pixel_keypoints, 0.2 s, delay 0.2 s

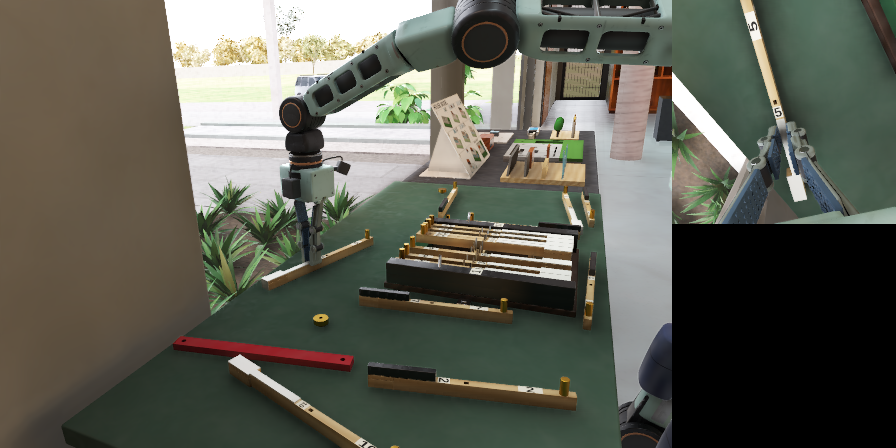R -50 60 1008, 4 94 33, 71 21 -68, 10. Base. Camera 405, -5 -94 -32

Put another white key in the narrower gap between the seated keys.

R491422473490509468499511478 B500500500
